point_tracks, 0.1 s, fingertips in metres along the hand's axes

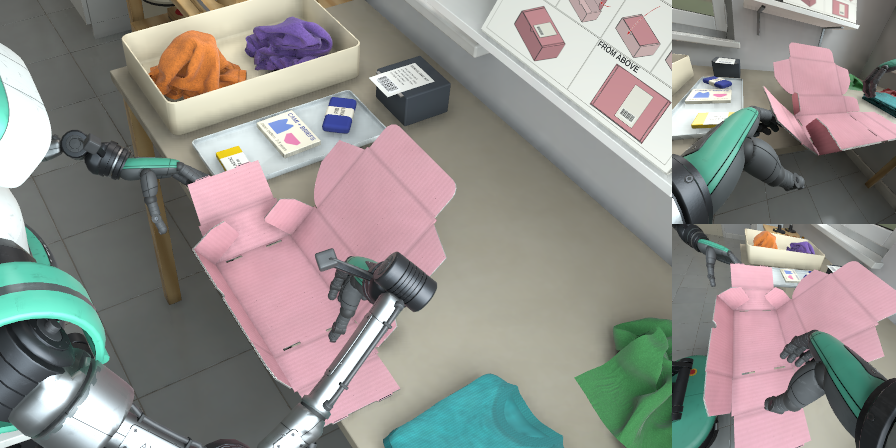R 0 129 1271, -41 67 62, 4 -67 74, 65, tips 15 0 124, 20 79 125, 4 81 125, -13 80 122, -27 84 109. L -264 -20 1488, 49 87 6, -84 49 -24, 85, tips 15 3 125, 21 -97 125, 4 -97 125, -12 -98 121, -28 -98 106. Base. Camera 1871, 1 -71 -70
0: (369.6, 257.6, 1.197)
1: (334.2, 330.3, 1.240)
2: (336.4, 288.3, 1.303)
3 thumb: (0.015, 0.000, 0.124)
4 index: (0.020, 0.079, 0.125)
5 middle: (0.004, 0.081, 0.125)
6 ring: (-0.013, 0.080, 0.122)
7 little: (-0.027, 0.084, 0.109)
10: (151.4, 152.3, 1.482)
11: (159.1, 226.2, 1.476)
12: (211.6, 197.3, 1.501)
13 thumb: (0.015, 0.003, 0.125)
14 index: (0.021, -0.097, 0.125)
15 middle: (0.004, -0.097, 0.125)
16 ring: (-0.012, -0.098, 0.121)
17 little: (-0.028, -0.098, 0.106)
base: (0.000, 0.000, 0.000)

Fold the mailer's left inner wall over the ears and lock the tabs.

0: (386.5, 261.2, 1.183)
1: (340.6, 324.2, 1.233)
2: (347.8, 293.0, 1.282)
3 thumb: (0.015, 0.011, 0.124)
4 index: (0.022, 0.068, 0.125)
5 middle: (0.004, 0.069, 0.125)
6 ring: (-0.013, 0.069, 0.122)
7 little: (-0.027, 0.073, 0.109)
10: (151.4, 152.4, 1.482)
11: (159.0, 226.5, 1.476)
12: (211.8, 197.3, 1.501)
13 thumb: (0.015, 0.004, 0.124)
14 index: (0.021, -0.098, 0.125)
16 ring: (-0.012, -0.098, 0.122)
